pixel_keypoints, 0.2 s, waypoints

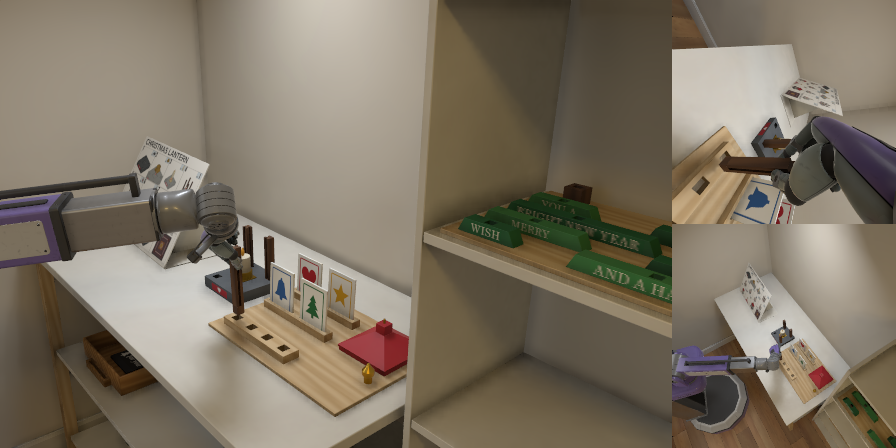R -212 81 1294, 41 65 64, -66 -27 70, 0, tips 15 36 121, 17 62 122, 7 33 70, -8 29 65, -17 31 57. Base. Camera 1494, 1 -94 -35

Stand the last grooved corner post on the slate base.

R351487525385545524381541524t504530484i505467485m500500500r500499499l500500501 B500500500
